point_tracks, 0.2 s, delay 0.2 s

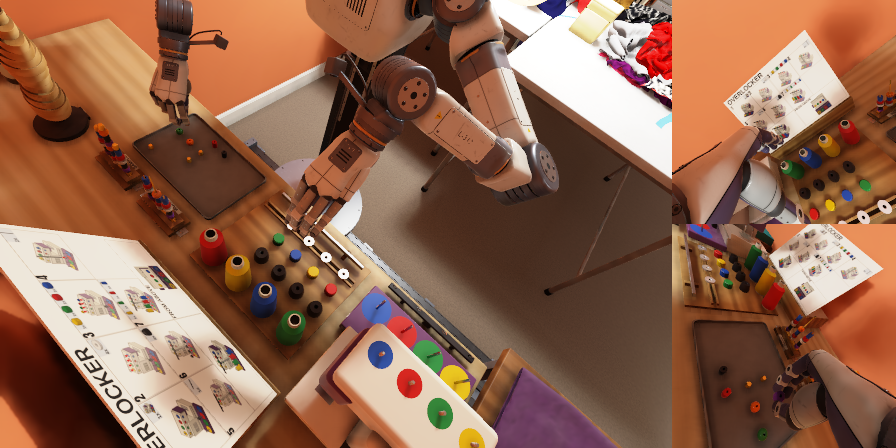R -383 -268 861, -22 49 85, -4 86 -50, 8, tips 14 33 124, 25 56 126, 6 56 125, -10 42 58, -22 41 53. L -32 -39 578, -22 48 85, 65 -57 50, 96, tips 15 12 123, 21 -106 124, 4 -106 125, -13 -107 122, -28 -104 102. Base. Camera 1550, 22 -48 -85
0: (173.7, 75.7, 0.760)
1: (183.9, 112.3, 0.868)
2: (180.9, 120.3, 0.854)
3: (0.014, 0.033, 0.124)
4: (0.025, 0.056, 0.126)
5: (0.006, 0.056, 0.125)
6: (-0.010, 0.042, 0.058)
7: (-0.022, 0.041, 0.053)
10: (331.1, 152.9, 0.476)
11: (338.4, 182.0, 0.606)
12: (291.7, 219.4, 0.549)
13: (0.015, 0.012, 0.123)
14: (0.021, -0.106, 0.124)
15: (0.004, -0.106, 0.125)
16: (-0.013, -0.107, 0.122)
17: (-0.028, -0.104, 0.102)
base: (0.000, 0.000, 0.000)

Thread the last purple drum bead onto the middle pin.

0: (164.4, 92.0, 0.681)
1: (176.3, 131.4, 0.787)
2: (173.9, 137.8, 0.777)
3: (0.016, 0.042, 0.122)
4: (0.023, 0.051, 0.124)
5: (0.006, 0.054, 0.124)
6: (-0.010, 0.043, 0.057)
10: (331.4, 152.7, 0.476)
11: (338.6, 181.8, 0.606)
12: (291.9, 219.1, 0.549)
